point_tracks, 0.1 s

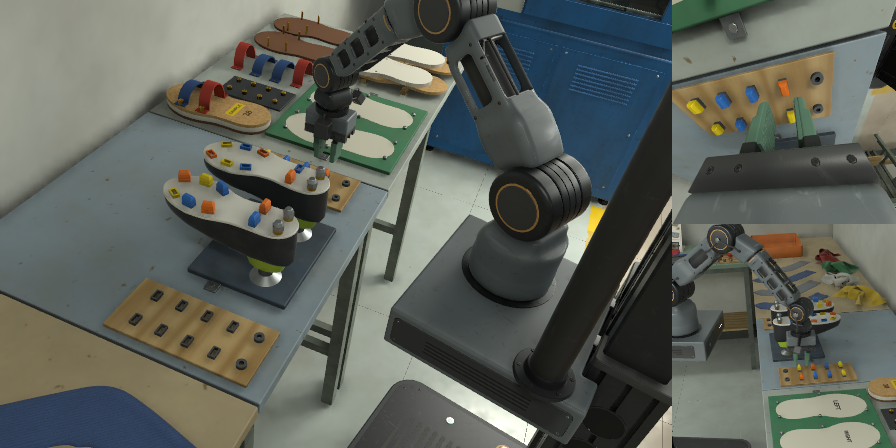R -18 -158 1334, -9 76 64, 90 34 -27, 26. Base. Camera 830, 10 -75 -65
0: (331.6, 101.6, 1.257)
1: (317.1, 147.4, 1.340)
2: (336.2, 153.9, 1.327)
base: (0.000, 0.000, 0.000)

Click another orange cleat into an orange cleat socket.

0: (331.3, 109.2, 1.269)
1: (316.4, 154.0, 1.352)
2: (335.7, 160.1, 1.341)
